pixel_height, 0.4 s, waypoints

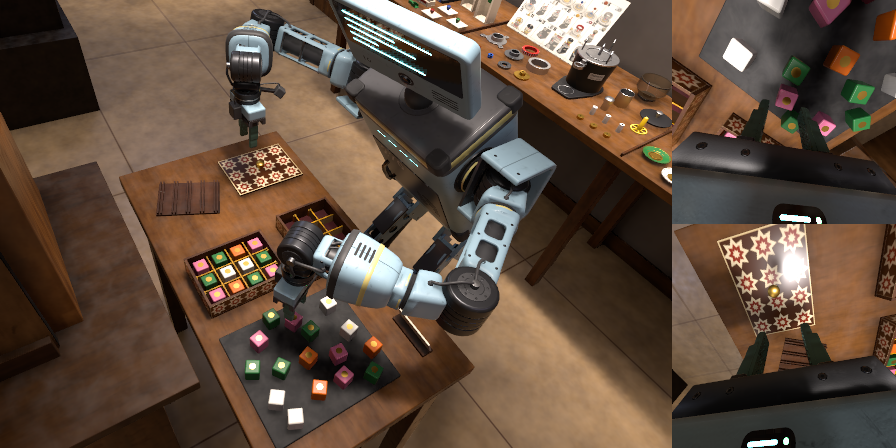R -147 820 1033, 0 100 0, 54 0 -84, 45. L 10 886 554, 0 100 1, -46 0 -89, 41. Base. Camera 968, 8 74 67, 99 -11 0

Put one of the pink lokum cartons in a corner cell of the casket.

R247136148 L294306082500513501500
